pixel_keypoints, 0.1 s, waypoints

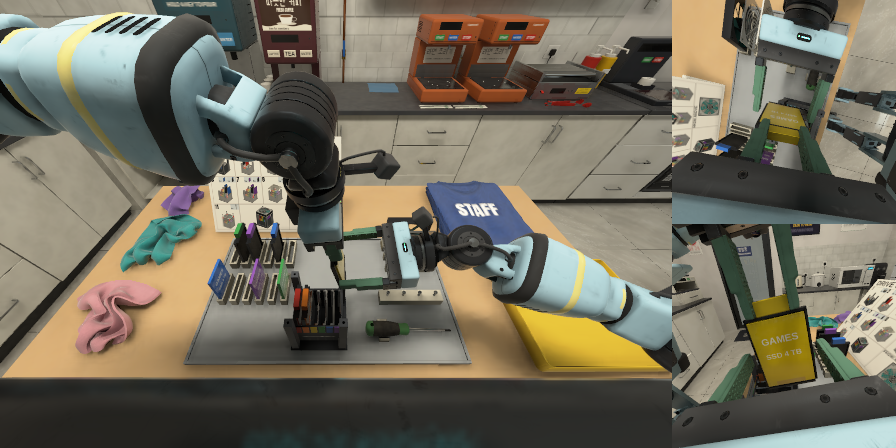R 18 65 435, -99 11 13, -1 -82 57, 87. L -1 29 382, 16 56 82, 0 83 -56, 39. Base. Head 0 46. Camera 588, 0 -69 -72

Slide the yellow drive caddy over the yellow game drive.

R574542498510597493508509507 L482451501498545505498505494 B500500500 E505499
